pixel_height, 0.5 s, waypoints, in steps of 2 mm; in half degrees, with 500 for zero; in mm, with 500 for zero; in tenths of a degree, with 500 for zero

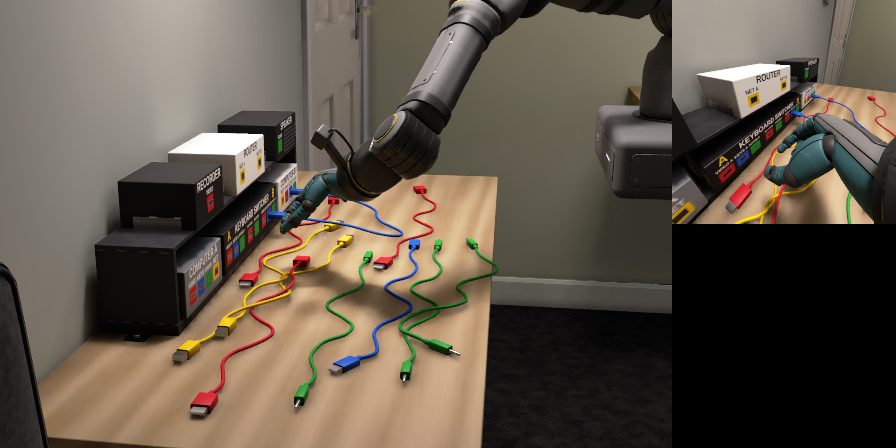R -67 331 1170, -72 69 -1, -3 -1 100, 14, tips 13 20 105, 13 56 106, 5 37 62. Base. Camera 1165, 0 28 96, 100 1 0

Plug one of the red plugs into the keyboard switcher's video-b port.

R287221417500500500488t500509500i501492500m500500499 B500500500
